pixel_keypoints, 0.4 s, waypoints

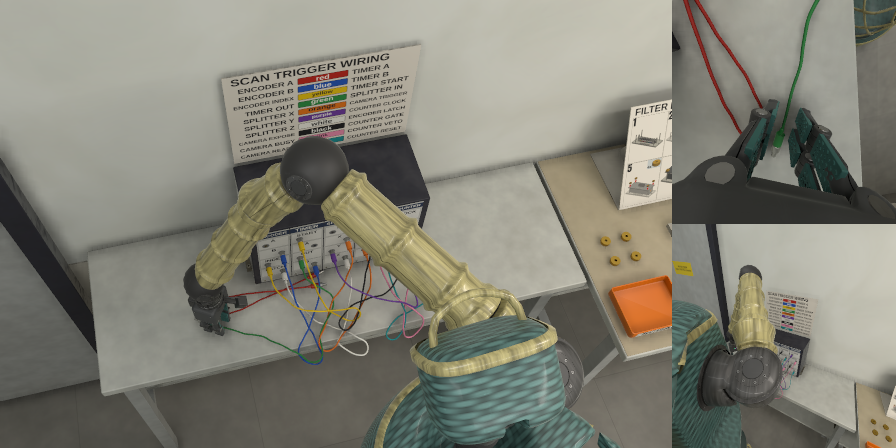R -290 237 1808, -2 49 87, -30 83 -47, 25. Base. Camera 1729, 3 -49 -87

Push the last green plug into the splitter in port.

R375617505383641502380651508 B500500500
